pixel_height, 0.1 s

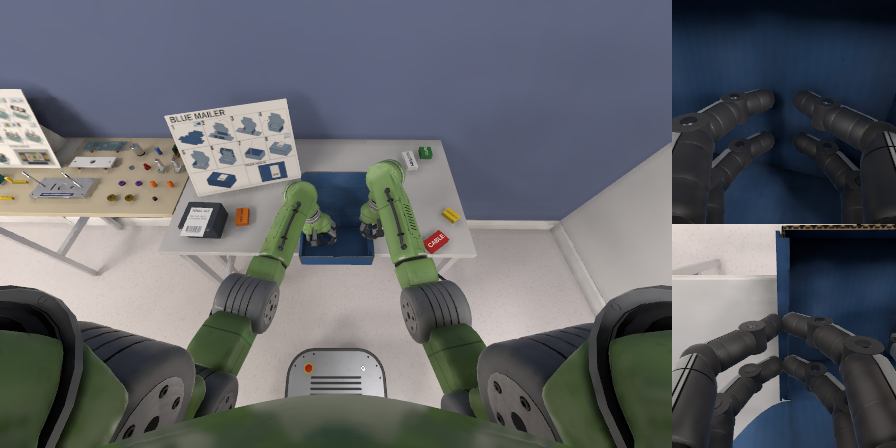R 117 694 408, 0 100 0, -100 0 -1, 0, tips 18 -7 147, 18 7 147, -18 6 147, -18 -8 147. L -37 772 424, 24 97 2, -97 24 -2, 13, tips 18 14 146, 18 -15 147, -18 -15 147, -18 15 147. Base. Head 0 58. Camera 792, 0 85 53, 100 0 0

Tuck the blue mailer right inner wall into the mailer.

R372231092500501500500t500502500i500496498m500496498r500504499 L325240006499500500512t500512504i500500500m500499500r500513504 B500500500 E499500
